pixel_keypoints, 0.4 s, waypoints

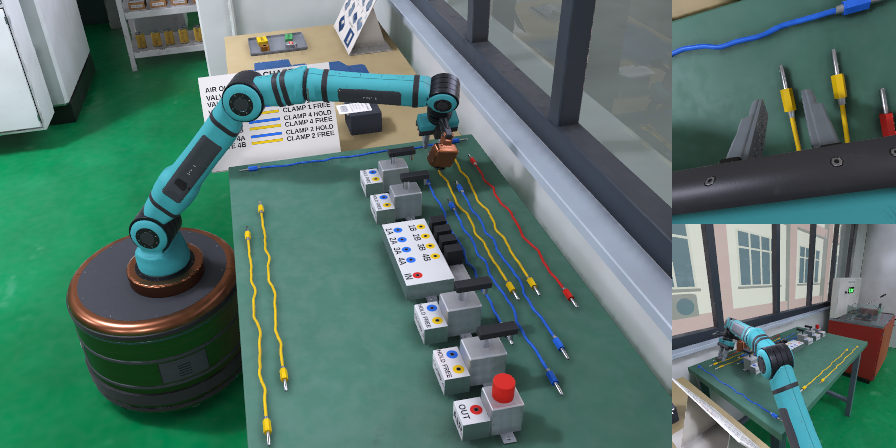R 286 -239 2021, -1 49 87, 99 -14 9, 35. Base. Camera 1001, -7 -83 -55

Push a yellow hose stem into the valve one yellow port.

R601349506588388506602384505 B500500500
